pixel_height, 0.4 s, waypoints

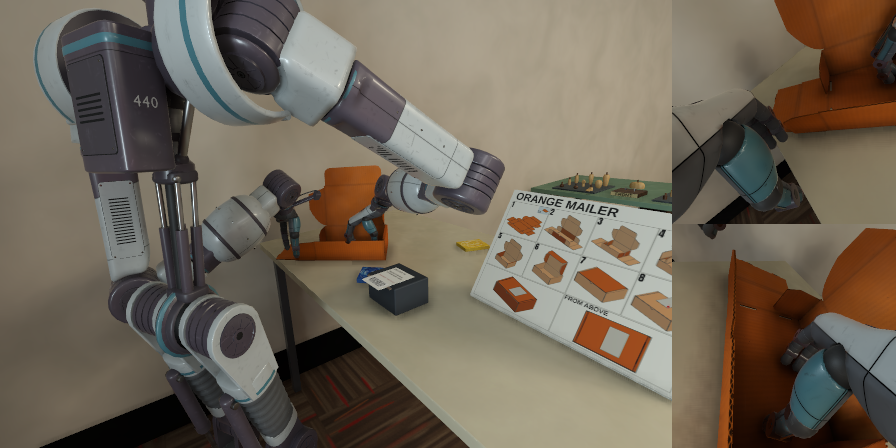R 60 459 1191, 1 100 2, -77 0 64, 76, tips 22 7 153, 30 104 154, 6 104 154. L -176 394 1062, 3 100 0, 31 -1 -95, 67, tips 21 -14 153, 30 -102 154, 6 -102 155. Base. Camera 481, -3 29 96, 100 9 0

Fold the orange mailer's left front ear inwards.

R363251001500500500497t499504500i500501501m500501501 L297257045500500500501t500500500i500500500m500500500 B500500500
